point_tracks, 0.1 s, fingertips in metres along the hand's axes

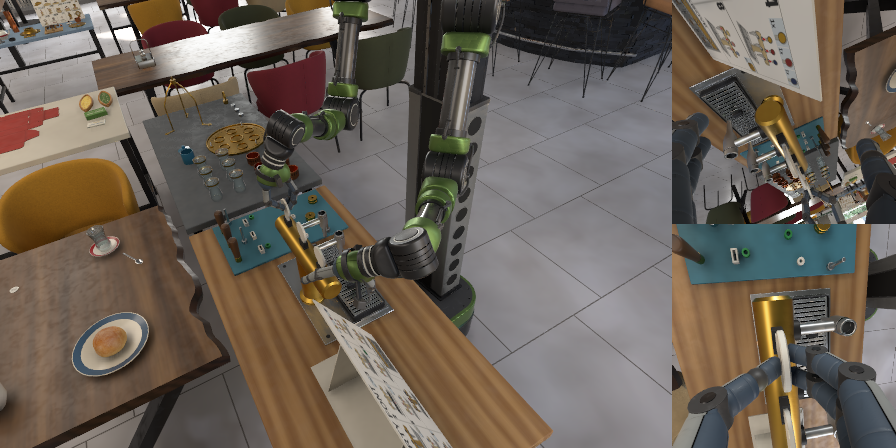R -146 -55 1185, 17 66 73, 85 -47 22, 0, tips 0 -8 144, 12 9 146, -12 8 146. L 7 131 931, -29 39 87, -96 -13 -26, 126, tips 0 75 146, 12 -74 147, -12 -74 147. Base. Camera 1003, -8 -75 -66
0: (271.6, 172.0, 1.097)
1: (280.6, 205.3, 1.183)
2: (286.8, 202.1, 1.187)
3 thumb: (0.000, -0.008, 0.144)
4 index: (0.012, 0.009, 0.146)
5 middle: (-0.012, 0.008, 0.146)
10: (356.2, 265.4, 0.826)
11: (306.1, 278.5, 0.912)
12: (368.6, 284.8, 0.950)
13 thumb: (0.000, 0.075, 0.146)
14 index: (0.012, -0.074, 0.147)
15 middle: (-0.012, -0.074, 0.147)
base: (0.000, 0.000, 0.000)

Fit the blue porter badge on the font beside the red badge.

0: (271.4, 172.1, 1.099)
1: (280.5, 205.7, 1.184)
2: (286.7, 202.5, 1.188)
3 thumb: (0.000, 0.013, 0.133)
4 index: (0.012, -0.009, 0.137)
5 middle: (-0.012, -0.011, 0.137)
10: (356.4, 265.7, 0.826)
11: (306.2, 278.8, 0.911)
12: (368.8, 285.0, 0.950)
13 thumb: (0.000, 0.075, 0.145)
